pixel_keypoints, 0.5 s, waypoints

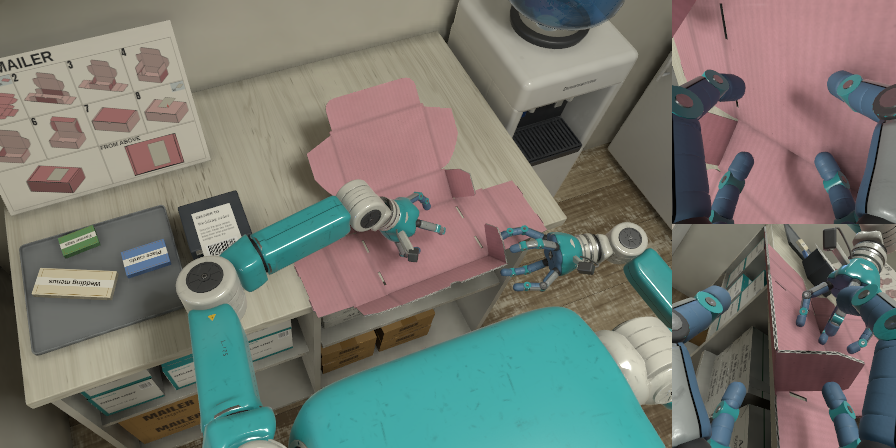R 336 70 1126, -99 15 2, -13 -87 48, 92, tips 0 -53 123, 53 0 124, 0 52 123, -53 0 124. L 170 7 1180, 60 18 78, -23 97 -5, 75, tips 0 46 123, 42 0 123, 0 -43 123, -43 0 124. Base. Camera 1901, 2 -52 -85

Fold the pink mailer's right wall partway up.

R762533520706587540697507504t500501500i500500500m500501500r500500500 L552488503576547503590462503t500513500i511500500m500490500r488500499 B500500500
